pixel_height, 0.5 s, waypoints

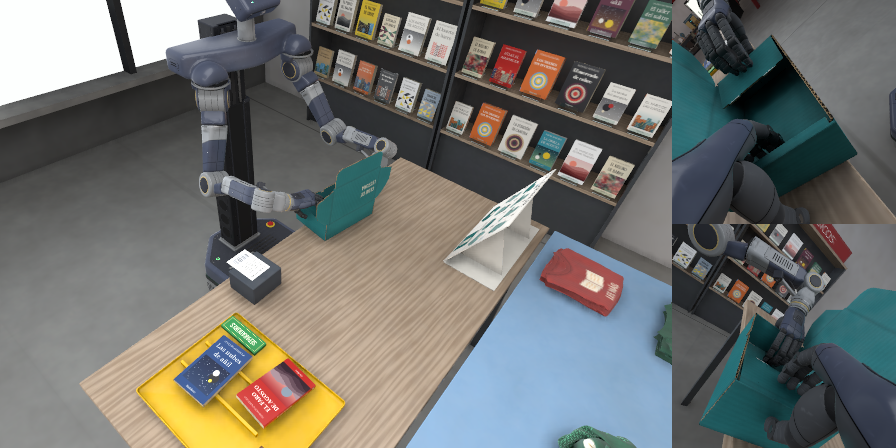R -17 1015 1215, 37 89 25, 73 -45 51, 42, tips 15 19 124, 21 76 125, 4 75 125, -13 75 122, -28 77 109. L 159 1071 1352, 0 100 -1, 70 1 72, 73, tips 15 -3 124, 21 -91 126, 4 -92 125, -12 -91 121, -27 -93 108. Base. Camera 1088, 5 66 75, 100 -7 0

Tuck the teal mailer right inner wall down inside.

R312214056475490533501t500500501i500499500m499500500r500500500l500501500 L356202013501500500502t500499500i500500500m499496500r500500500l500500500 B500500500
